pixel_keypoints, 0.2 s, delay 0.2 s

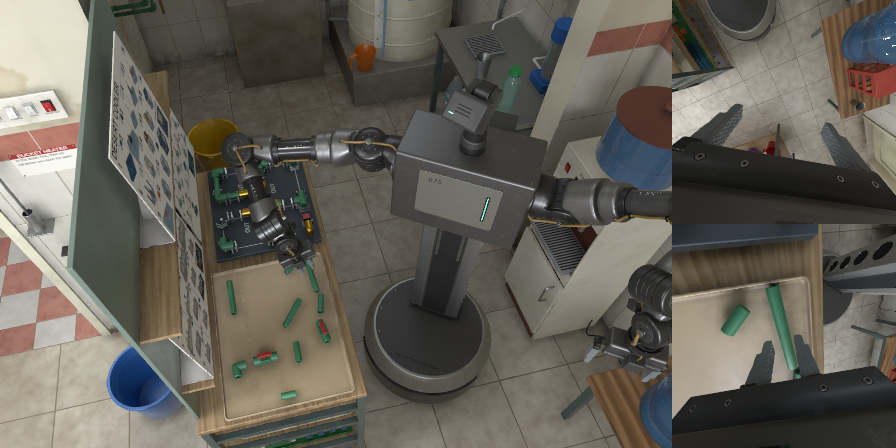R -98 143 1740, 28 50 82, 91 -40 -7, 29. L 622 315 1167, 3 59 81, 92 29 -25, 110. Camera 1549, -3 -59 -81

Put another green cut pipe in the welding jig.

R458539503464568503476560503 L801678500
